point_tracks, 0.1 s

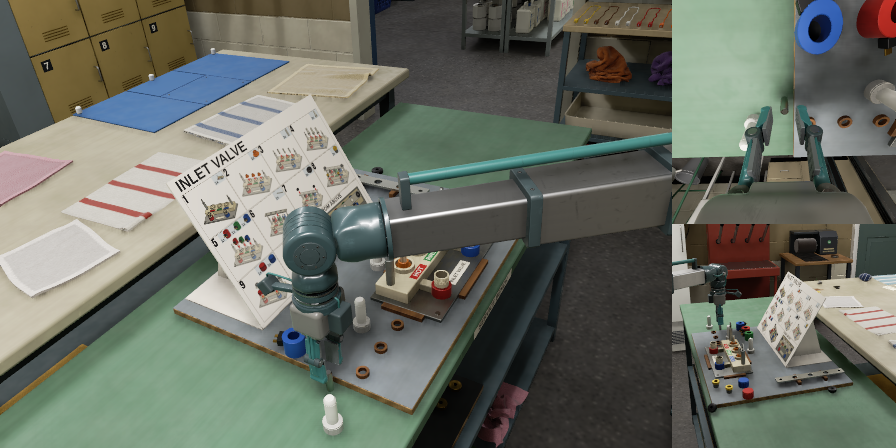R -15 212 875, 9 84 54, 53 -50 68, 30. Camera 709, -9 -84 -54
0: (316.8, 302.4, 0.810)
1: (316.2, 373.5, 0.858)
2: (334.0, 351.6, 0.892)

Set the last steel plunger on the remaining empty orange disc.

0: (318.3, 312.6, 0.820)
1: (317.5, 382.5, 0.868)
2: (335.3, 360.2, 0.902)
